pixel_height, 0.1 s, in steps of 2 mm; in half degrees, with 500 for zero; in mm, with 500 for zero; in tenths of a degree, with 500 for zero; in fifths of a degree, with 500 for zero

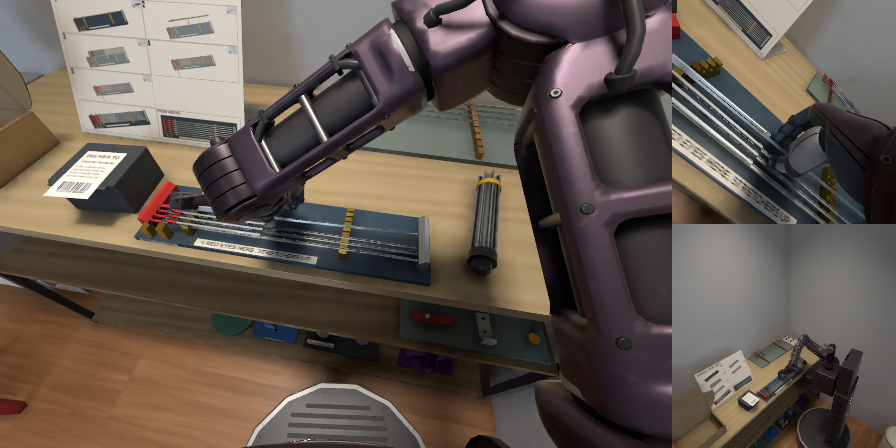R -98 356 292, -2 100 1, 11 -1 99, 18, tips 12 23 104, 20 53 106, 5 52 105, -9 34 55, -18 33 49. Base. Head 2 52. Camera 1147, 0 79 62, 100 0 0

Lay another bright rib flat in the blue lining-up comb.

R276215398500500500498t500502500i500500500m500500500r500500500l500500500 B500500500
